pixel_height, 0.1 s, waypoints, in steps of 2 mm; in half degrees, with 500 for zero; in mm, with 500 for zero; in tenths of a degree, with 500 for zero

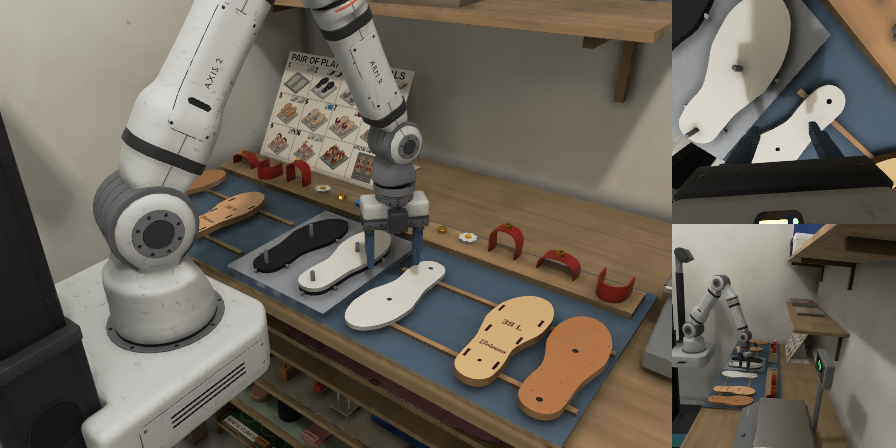R 83 561 900, 0 100 0, 99 0 10, 69. Base. Camera 1390, -2 48 88, 100 3 0

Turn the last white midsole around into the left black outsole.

R404259415500555499500
